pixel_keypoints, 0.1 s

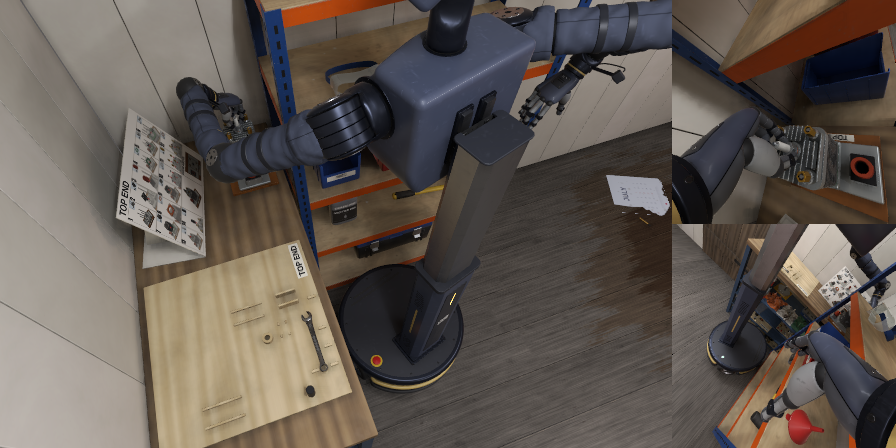R 613 -310 1250, 3 55 83, -88 41 -23, 96, tips 15 -12 123, 21 106 124, 4 106 125, -13 107 122, -28 104 102. L -319 -320 1362, 3 55 83, -58 69 -43, 8, tips 20 -32 124, 15 -63 125, 7 -45 62, -10 -43 56, -22 -41 51. Base. Camera 1135, -4 -55 -83

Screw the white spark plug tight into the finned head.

R722291500t500500500i500500500m500500500 L391305500398353502402347498t488479492i503521492m500501501r500500500l501500500 B500500500
